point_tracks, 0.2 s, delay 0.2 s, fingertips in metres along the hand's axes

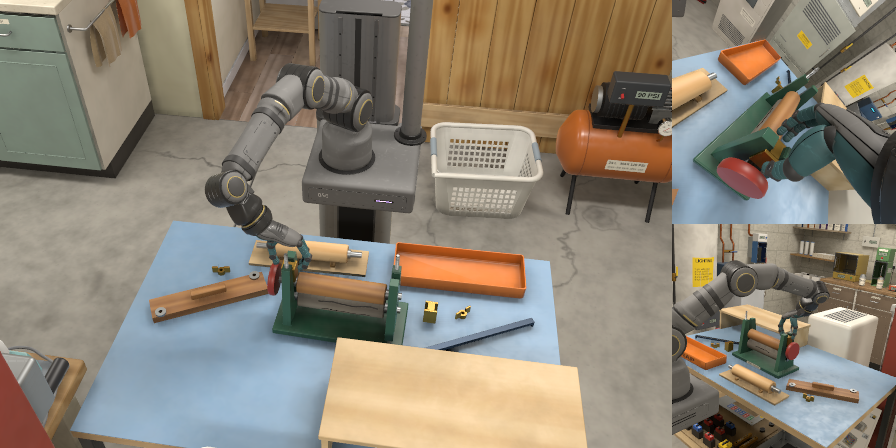R -97 77 1383, 1 73 68, 98 13 -15, 40, tips 13 13 105, 20 66 105, 6 66 105. Base. Camera 2024, 0 -73 -68
0: (284.1, 217.5, 1.301)
1: (273.6, 258.8, 1.387)
2: (301.8, 262.7, 1.378)
3 thumb: (0.013, 0.013, 0.105)
4 index: (0.020, 0.066, 0.105)
5 middle: (0.006, 0.066, 0.105)
base: (0.000, 0.000, 0.000)

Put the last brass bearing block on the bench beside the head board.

0: (284.8, 220.5, 1.306)
1: (274.0, 261.4, 1.392)
2: (302.3, 265.4, 1.383)
5 middle: (0.006, 0.065, 0.105)
